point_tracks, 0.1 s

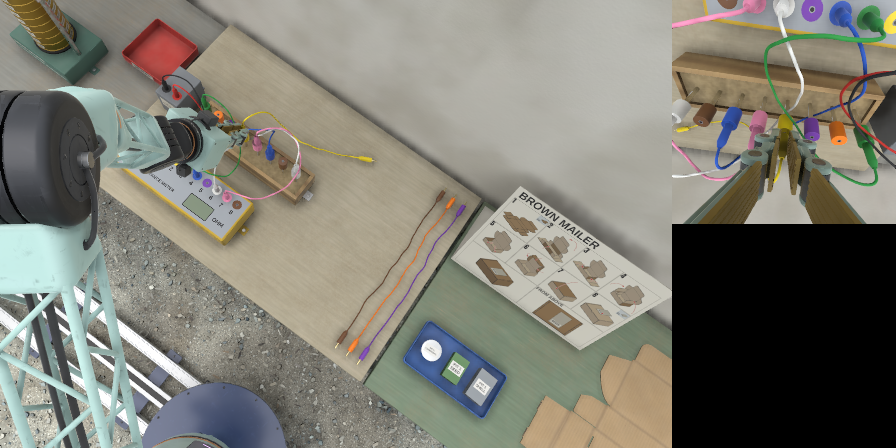R -246 -228 1203, 26 -24 93, -81 -58 8, 11. Camera 1282, 9 -26 -96
0: (212.3, 135.2, 1.091)
1: (241.3, 135.2, 1.202)
2: (231.5, 128.2, 1.204)

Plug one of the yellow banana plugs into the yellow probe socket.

0: (213.5, 137.4, 1.104)
1: (240.1, 136.4, 1.216)
2: (233.8, 131.9, 1.217)
